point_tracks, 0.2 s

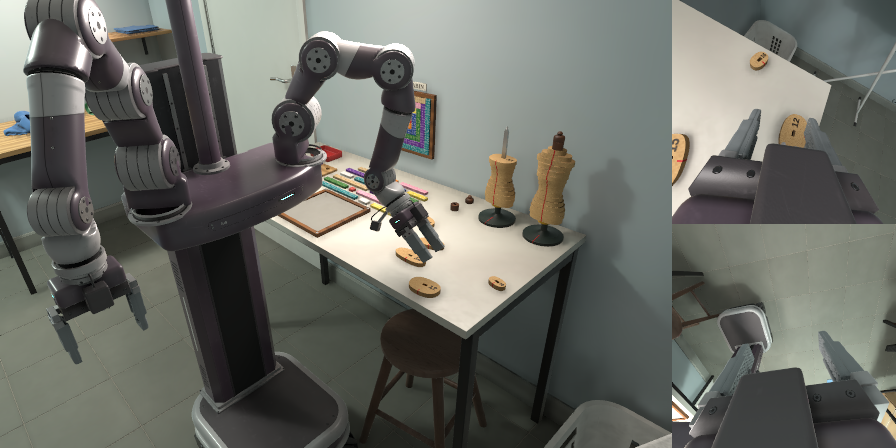R -359 177 769, 6 87 49, -74 37 -56, 94. L 237 67 1209, 57 82 -8, -56 31 -76, 64. Base. Camera 1514, -6 -87 -49
0: (84.1, 272.8, 0.711)
1: (142.6, 317.9, 0.801)
2: (70.1, 353.7, 0.738)
10: (402.6, 210.3, 1.219)
11: (423.4, 256.0, 1.177)
12: (437.4, 244.0, 1.241)
base: (0.000, 0.000, 0.000)

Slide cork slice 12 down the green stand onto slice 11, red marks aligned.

0: (83.8, 273.1, 0.710)
1: (142.4, 318.1, 0.801)
2: (69.9, 354.0, 0.737)
10: (398.7, 220.3, 1.203)
11: (416.7, 268.5, 1.167)
12: (434.3, 254.1, 1.224)
